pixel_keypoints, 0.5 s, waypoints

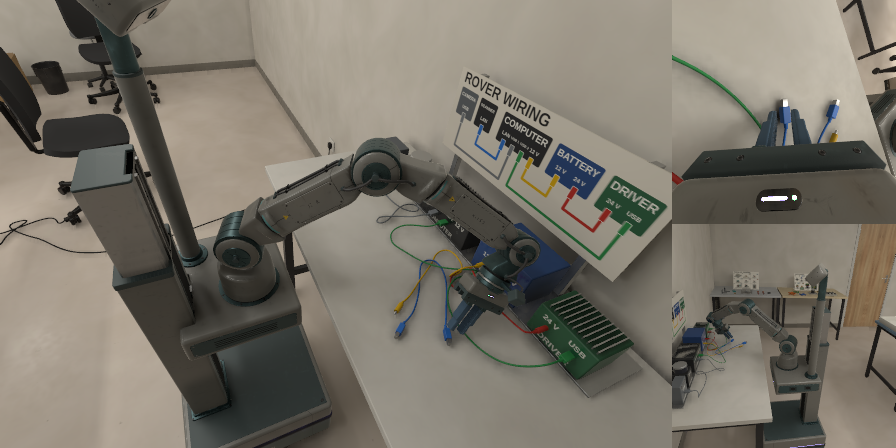R 284 238 801, -48 84 27, -87 -40 -30, 19. Base. Camera 1540, 4 -74 -67

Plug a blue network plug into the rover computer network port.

R643597519620660518607653518 B500500500
